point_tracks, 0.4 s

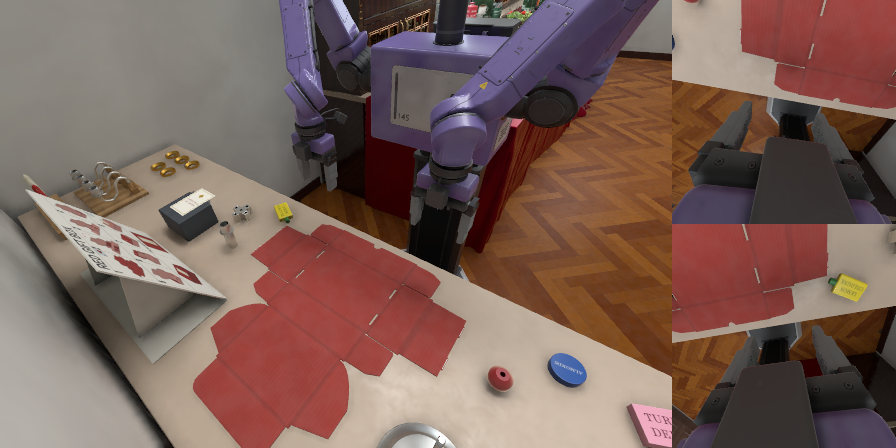R -45 -114 780, 9 74 67, -78 -37 51, 77. L 206 3 617, 8 74 67, -78 -37 51, 87. Base. Camera 1393, -9 -74 -67
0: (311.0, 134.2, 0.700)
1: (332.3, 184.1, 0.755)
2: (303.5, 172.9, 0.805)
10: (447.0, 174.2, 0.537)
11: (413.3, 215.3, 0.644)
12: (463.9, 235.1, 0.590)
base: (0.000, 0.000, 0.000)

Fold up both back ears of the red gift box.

0: (280.0, 165.7, 0.685)
1: (292.8, 208.7, 0.760)
2: (287.1, 205.9, 0.771)
10: (430.1, 224.1, 0.504)
11: (416.1, 267.5, 0.591)
12: (429.0, 273.7, 0.577)
